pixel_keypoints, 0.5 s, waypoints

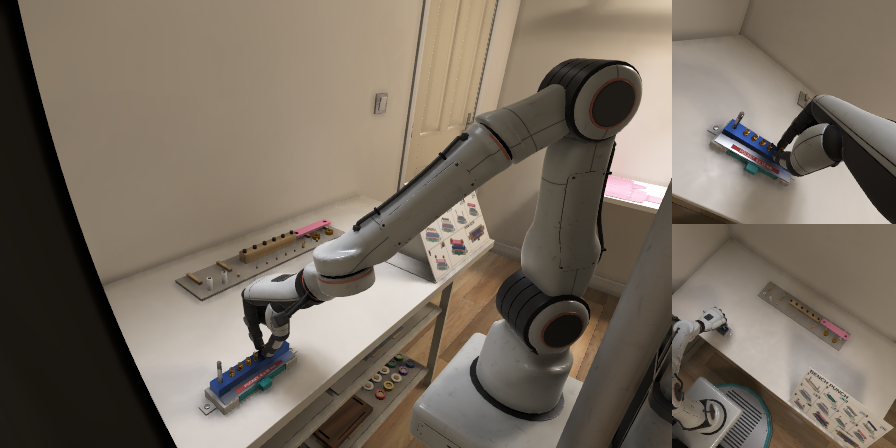R -140 238 778, -15 87 47, -75 -41 52, 0, tips 22 54 177, 23 80 178, 9 64 89, -15 61 79, -31 60 72. Base. Camera 1406, 7 -91 -41

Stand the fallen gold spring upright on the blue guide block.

R436612494433686497425674500t500509498i501491497m500500500r500500500l501500500 B500500500
